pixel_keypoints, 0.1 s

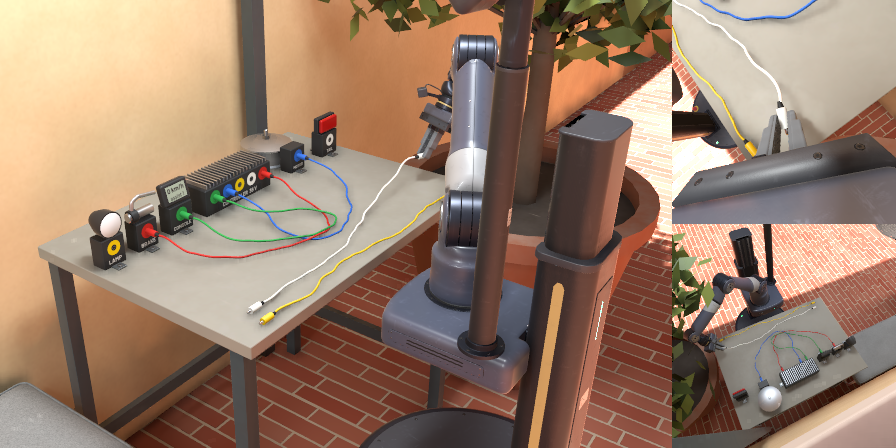R 233 -188 2093, -43 88 17, -52 -40 76, 13. Base. Camera 886, 1 -89 -46

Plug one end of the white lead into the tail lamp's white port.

R600322502579384507575380503 B500500500
